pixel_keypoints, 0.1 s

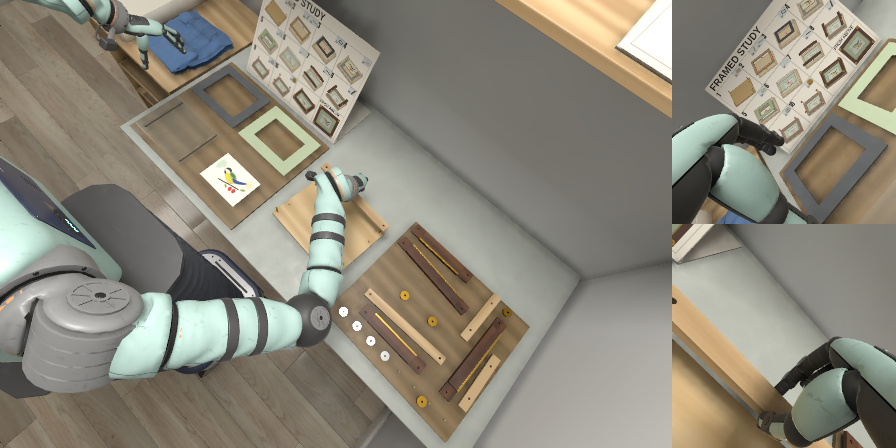R 48 -83 886, -5 36 93, 75 -60 27, 10, tips 13 25 104, 14 56 105, 5 38 53. L -427 -414 786, -8 35 93, -78 56 -28, 81, tips 13 10 103, 18 -89 104, 3 -89 105. Base. Camera 871, 8 -35 -93

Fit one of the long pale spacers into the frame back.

R521423506513459506519453503t502511497i501489497m500500500 L304180500 B500500500
